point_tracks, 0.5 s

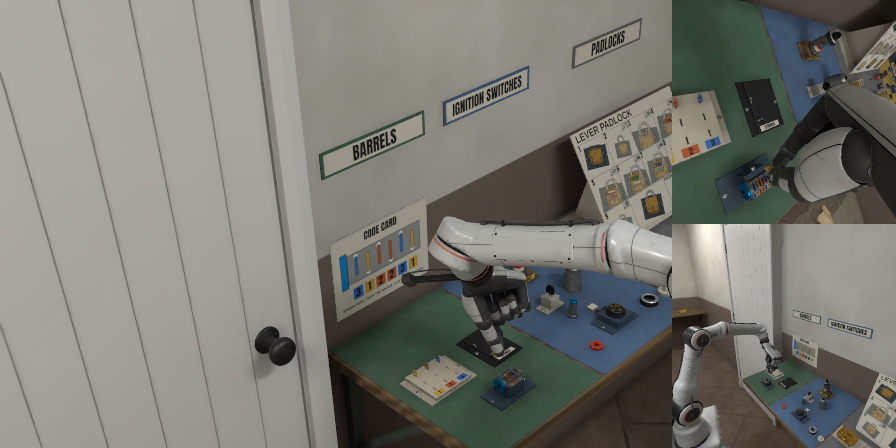R 312 231 1658, 30 92 24, 33 -33 88, 0, tips 21 58 176, 23 76 178, 9 62 95, -14 60 84, -31 57 77. Base. Camera 1144, -8 -87 -49
0: (480.8, 286.5, 1.629)
1: (496.1, 345.3, 1.649)
2: (497.8, 340.6, 1.666)
3: (0.021, 0.058, 0.176)
4: (0.023, 0.076, 0.178)
5: (0.009, 0.062, 0.095)
6: (-0.014, 0.060, 0.084)
7: (-0.031, 0.057, 0.077)
base: (0.000, 0.000, 0.000)

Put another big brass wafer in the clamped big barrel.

0: (486.7, 288.5, 1.632)
1: (503.7, 347.6, 1.647)
2: (508.9, 342.7, 1.661)
3: (0.022, 0.062, 0.175)
4: (0.024, 0.072, 0.177)
7: (-0.030, 0.057, 0.077)
